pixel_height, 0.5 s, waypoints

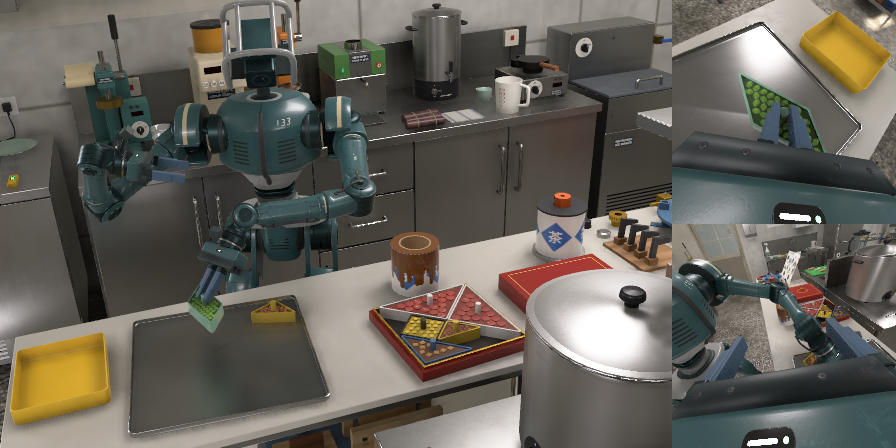R -408 623 1654, 97 24 9, 12 -10 -99, 110. L -358 870 1484, -44 66 -60, -80 1 60, 13. Base. Camera 1008, -2 43 90, 100 6 0

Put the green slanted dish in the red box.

R181170385 L290296137500451501488
